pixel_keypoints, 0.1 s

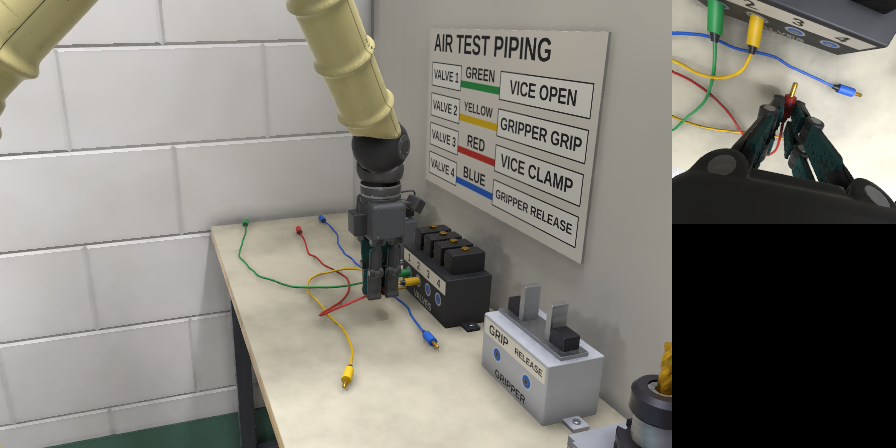R 72 99 998, 2 95 31, 29 29 -91, 12. Base. Camera 479, -1 -95 -32

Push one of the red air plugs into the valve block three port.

R543485499541586494545593505 B500500500
